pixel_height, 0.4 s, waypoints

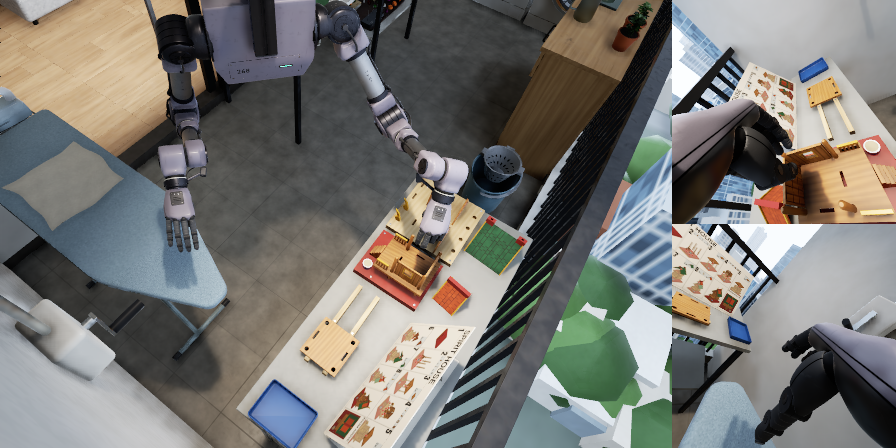R -355 1121 633, 1 91 -41, 32 -39 -87, 96, tips 15 -12 123, 26 105 124, 5 106 125, -16 106 122, -40 102 103. L 328 1137 657, -2 100 -4, 32 5 95, 20, tips 15 -30 124, 22 -64 126, 5 -64 125, -11 -41 66, -27 -38 59. Base. Camera 1381, 5 85 52, 100 -6 0

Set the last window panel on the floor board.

R189234260501499500500t500500500i500500500m500500500r500500500l500500500 L432210261502464501501t500500500i500499500m500500500r500500500l500500500 B500500500
